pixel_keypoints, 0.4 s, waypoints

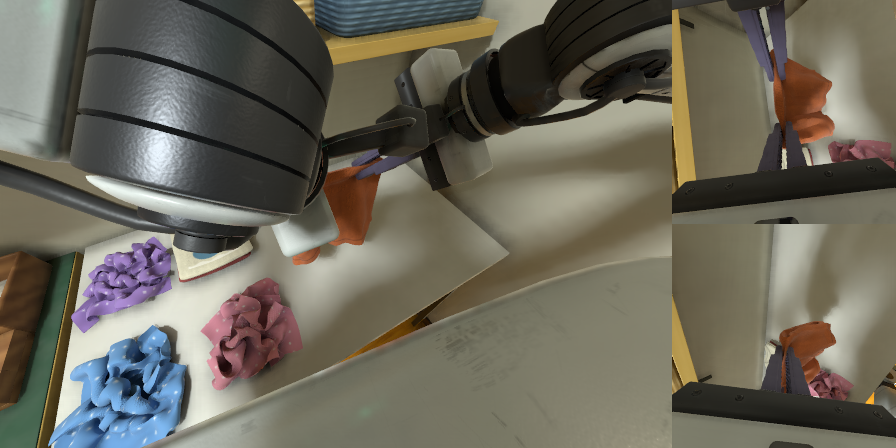R 44 -91 362, -50 12 86, 37 93 9, 8. L -49 -52 331, -5 -7 100, 36 93 8, 7. Base. Head -20 52. Camera 1311, 0 -61 -79

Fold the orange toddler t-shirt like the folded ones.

R590360497524403497528423496 L454429493470455495464433496
